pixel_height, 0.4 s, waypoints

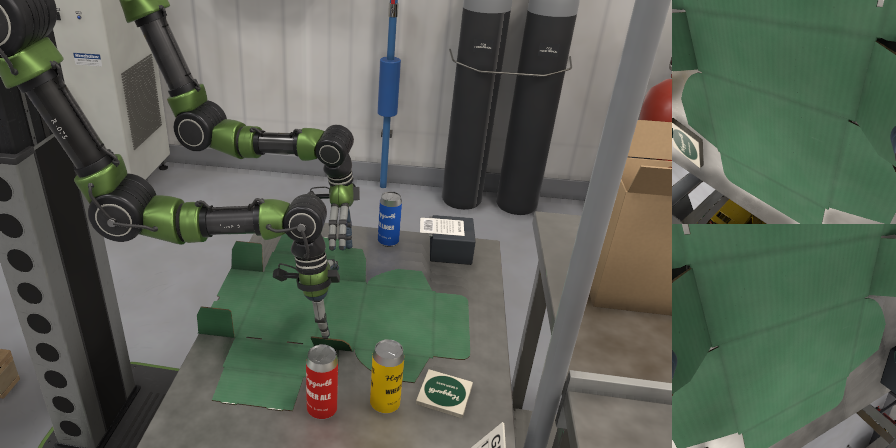R -8 819 1043, 20 84 50, 6 -52 85, 126, tips 0 -74 146, 12 74 147, -12 74 147. L 28 820 1256, 4 84 -53, 20 52 83, 126, tips 0 74 146, 12 -74 147, -12 -74 147. Base. Camera 943, 1 52 85, 100 -1 0

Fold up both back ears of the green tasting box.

R323320104501500500500t500503502i500500500m500500500 L345238103499500501499t500497501i500500500m500500500 B500500500
